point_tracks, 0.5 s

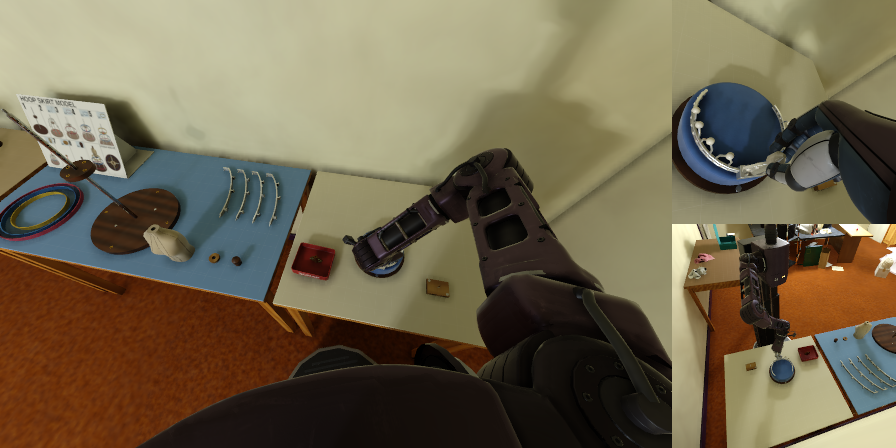R 141 104 702, 1 56 83, 76 -54 36, 7, tips 13 29 104, 20 49 106, 5 49 105, -8 36 47, -18 35 43. Base. Head -10 56. Camera 754, 0 -56 -83
0: (388.8, 237.3, 0.603)
1: (378.2, 259.9, 0.697)
2: (384.4, 254.5, 0.707)
3: (0.013, 0.029, 0.104)
4: (0.020, 0.049, 0.106)
5: (0.005, 0.049, 0.105)
6: (-0.008, 0.036, 0.047)
7: (-0.018, 0.035, 0.043)
base: (0.000, 0.000, 0.000)
head: (-0.173, 0.976)

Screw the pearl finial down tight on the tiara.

0: (388.7, 237.2, 0.603)
1: (378.3, 261.5, 0.694)
2: (384.0, 252.8, 0.711)
3: (0.013, 0.024, 0.104)
4: (0.020, 0.054, 0.106)
5: (0.005, 0.053, 0.105)
6: (-0.009, 0.036, 0.047)
head: (-0.173, 0.975)
